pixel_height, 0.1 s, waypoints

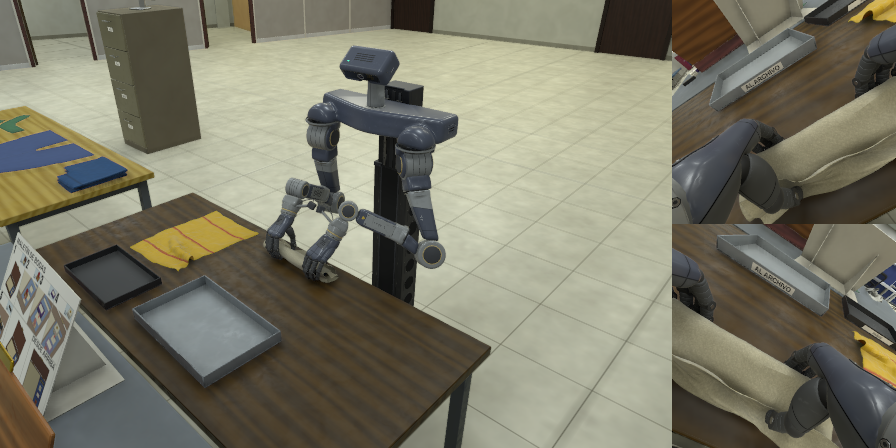R -195 974 1578, 11 99 -11, -71 0 -70, 47, tips 15 12 124, 21 73 125, 4 74 125, -12 72 122, -28 74 109. L -84 974 1465, -11 99 11, 71 0 70, 48, tips 16 -11 124, 21 -73 125, 4 -75 125, -13 -73 121, -28 -73 110. Base. Camera 990, -1 48 88, 100 1 0

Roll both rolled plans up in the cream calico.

R284252016500500500478t500515499i499492500m500493500r500498499l500498500 L314270015500500499477t500485499i500509499m500507500r500501500l500507500 B500500500
